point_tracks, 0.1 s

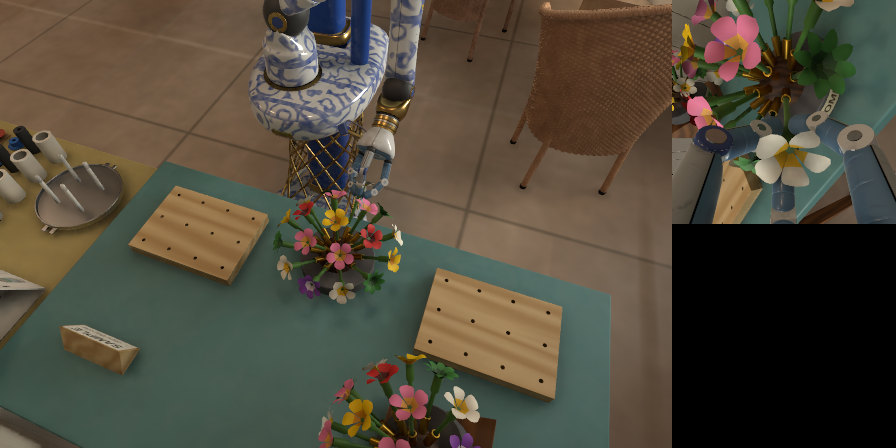R 56 -76 977, -35 94 -2, 25 12 96, 8, tips 0 -10 146, 12 6 146, -12 6 146. Base. Camera 867, -1 -59 -81
0: (377.6, 141.6, 0.980)
1: (358.1, 188.9, 0.963)
2: (360.5, 191.3, 0.991)
3: (0.000, -0.010, 0.146)
4: (0.012, 0.006, 0.146)
5: (-0.012, 0.006, 0.146)
base: (0.000, 0.000, 0.000)

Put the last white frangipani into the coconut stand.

0: (376.8, 144.9, 0.980)
1: (358.2, 192.9, 0.968)
2: (359.9, 194.5, 0.987)
3: (0.000, -0.010, 0.145)
4: (0.000, 0.004, 0.141)
5: (0.000, 0.004, 0.141)
